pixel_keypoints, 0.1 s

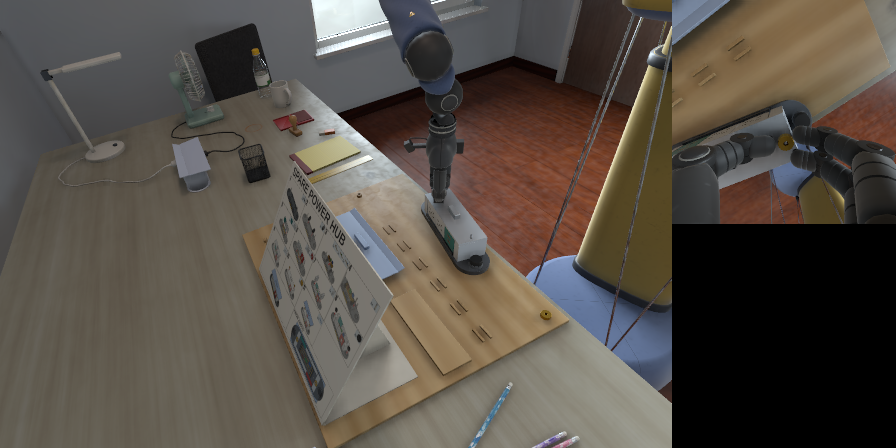R 265 -83 1004, 15 71 69, 22 -70 68, 18, tips 0 -21 158, 15 19 160, -15 19 160. Camera 707, -13 -75 -65

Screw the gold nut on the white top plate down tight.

R604392499604457501600446497t500500500i500500500m500500500
